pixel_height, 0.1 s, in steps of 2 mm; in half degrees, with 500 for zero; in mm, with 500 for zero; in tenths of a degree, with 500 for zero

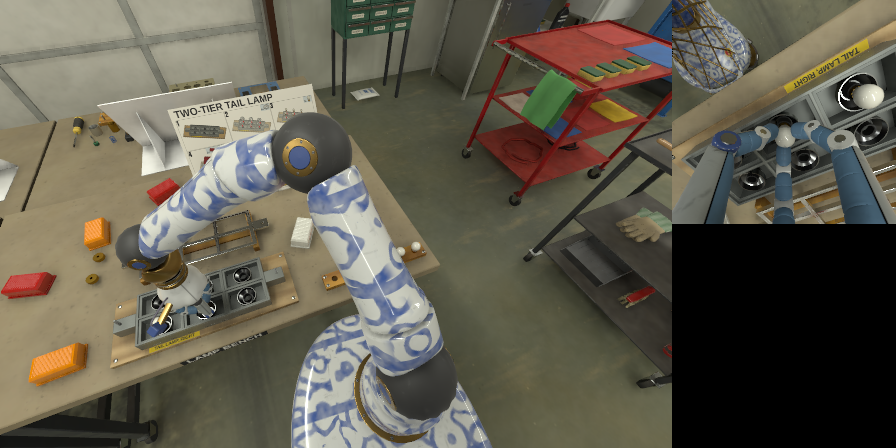R -311 637 251, 0 100 0, -78 0 62, 18, tips 0 -15 146, 16 8 146, -15 8 146. Base. Camera 1547, 0 79 61, 100 0 0

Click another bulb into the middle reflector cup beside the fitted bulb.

R201304457500500500502t500499499i501501500m499501500 B500500500
